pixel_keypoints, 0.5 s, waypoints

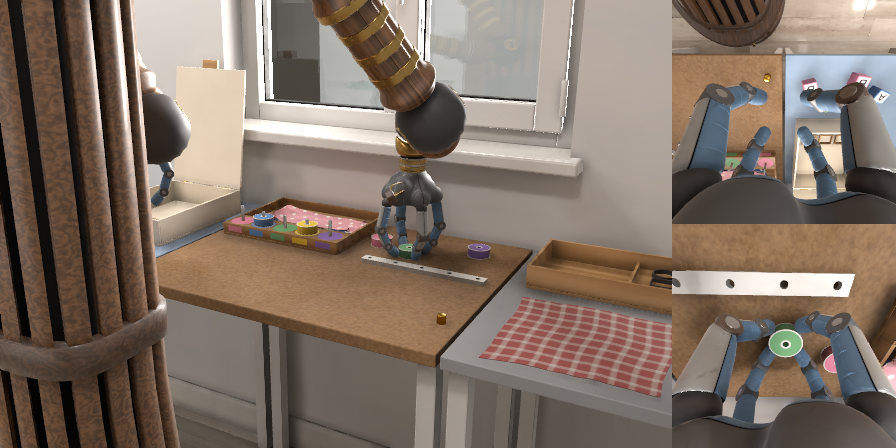R 167 54 1610, 0 95 30, -26 -29 92, 47, tips 0 -31 179, 35 0 179, 0 36 179, -32 0 179. L -431 -54 1528, 0 95 31, -96 8 -25, 70, tips 0 45 179, 45 0 178, 0 -45 179, -45 0 179. Base. Camera 560, 0 -95 -30

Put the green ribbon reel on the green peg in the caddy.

R571421491574504497567494487t500513494i482500492m500482492r518500492 L293378500274463500321459501t500501500i499500500m500500500r500500500 B500500500
